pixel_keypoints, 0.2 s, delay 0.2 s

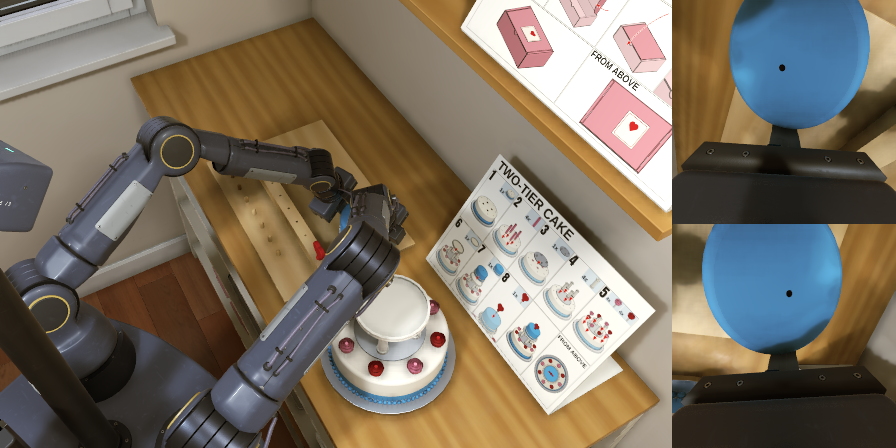R 124 38 1496, 25 35 91, 58 -80 15, 0. L 18 -31 1551, 25 35 90, -57 81 -15, 0. Base. Camera 1238, -1 -62 -78

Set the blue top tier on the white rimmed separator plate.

R538489502546524502552510502 L498452494508489494515475494 B500500500
